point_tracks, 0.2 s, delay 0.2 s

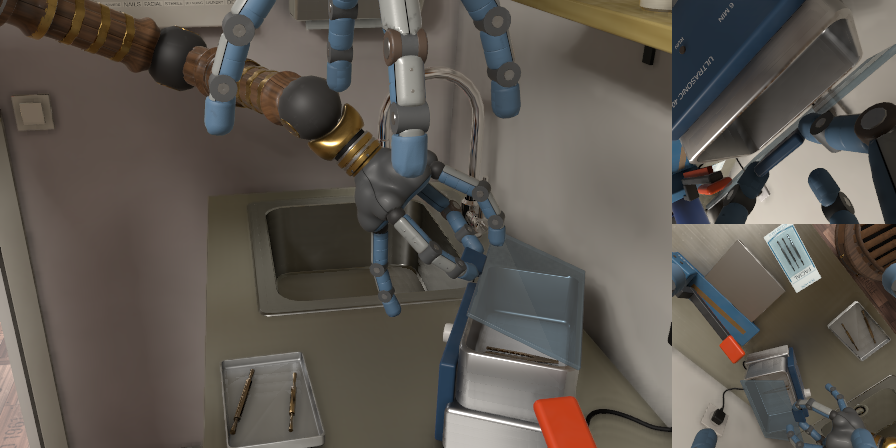R 24 -89 532, 0 91 41, -19 -40 89, 195, tips 0 -110 179, 109 0 179, 0 109 179, -109 0 179. L 173 42 931, 73 68 3, 33 -39 86, 45, tips 0 30 179, 138 0 162, -2 -34 181, -45 0 179. Camera 649, 0 -91 -41
0: (369.5, -69.8, 0.483)
1: (407.7, 148.2, 0.436)
2: (338.5, 72.7, 0.629)
3: (0.000, -0.110, 0.179)
4: (0.109, 0.000, 0.179)
5: (0.000, 0.109, 0.179)
6: (-0.109, 0.000, 0.179)
10: (400.1, 192.3, 0.927)
11: (470.9, 244.6, 0.959)
12: (462.7, 265.9, 0.903)
13: (0.000, 0.030, 0.179)
14: (0.138, 0.000, 0.162)
15: (-0.002, -0.034, 0.181)
16: (-0.045, 0.000, 0.179)

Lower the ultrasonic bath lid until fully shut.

0: (369.6, -69.1, 0.483)
1: (408.1, 149.1, 0.436)
2: (338.7, 73.3, 0.628)
10: (393.1, 219.6, 0.947)
11: (461.5, 272.6, 0.973)
12: (454.9, 289.9, 0.930)
13: (0.000, 0.023, 0.176)
14: (0.139, 0.000, 0.161)
15: (-0.001, -0.022, 0.176)
